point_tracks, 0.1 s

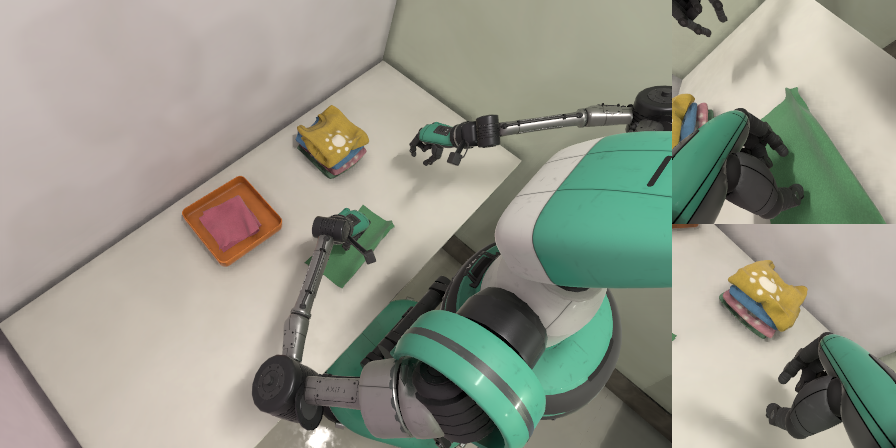R 234 -185 1094, -13 42 90, -76 -62 18, 13, tips 15 27 125, 15 67 125, 6 43 74, -10 40 66, -21 39 60. L 46 44 1063, -10 47 88, -64 65 -42, 21, tips 15 -22 125, 15 -72 125, 7 -43 74, -10 -40 66, -21 -39 60. Base. Camera 992, 10 -46 -88
0: (435.2, 128.6, 0.987)
1: (424.4, 159.8, 1.091)
2: (414.7, 152.7, 1.097)
3: (0.015, 0.027, 0.125)
4: (0.015, 0.067, 0.125)
5: (0.006, 0.043, 0.074)
6: (-0.010, 0.040, 0.066)
7: (-0.021, 0.039, 0.060)
10: (359.0, 218.1, 0.958)
11: (347.4, 244.6, 1.055)
12: (356.8, 234.5, 1.072)
13: (0.015, -0.022, 0.125)
14: (0.015, -0.072, 0.125)
15: (0.007, -0.043, 0.074)
16: (-0.010, -0.040, 0.066)
17: (-0.021, -0.039, 0.060)
base: (0.000, 0.000, 0.000)

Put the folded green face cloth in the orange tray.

0: (435.2, 128.6, 0.986)
1: (424.5, 159.8, 1.091)
2: (414.8, 152.7, 1.097)
3: (0.015, 0.026, 0.124)
5: (0.006, 0.043, 0.073)
7: (-0.021, 0.039, 0.059)
10: (359.3, 218.3, 0.962)
11: (347.6, 244.7, 1.059)
12: (357.0, 234.8, 1.076)
16: (-0.010, -0.040, 0.065)
